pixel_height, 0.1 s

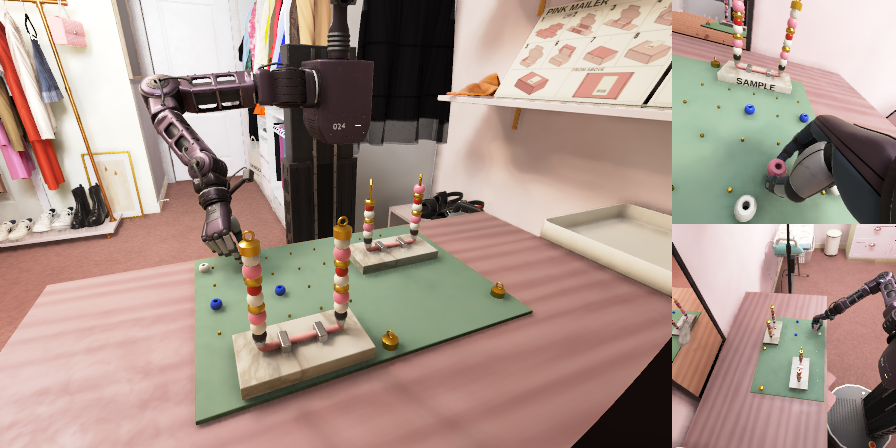R -191 334 584, 42 91 -1, -2 0 -100, 10, tips 13 22 105, 13 53 106, 6 37 57, -9 34 52, -18 33 46. Base. Camera 370, 0 41 91, 100 -1 0

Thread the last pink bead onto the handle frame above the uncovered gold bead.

R252239069500495500490t501509498i501491498m500500498r500500500l500500500 B500500500
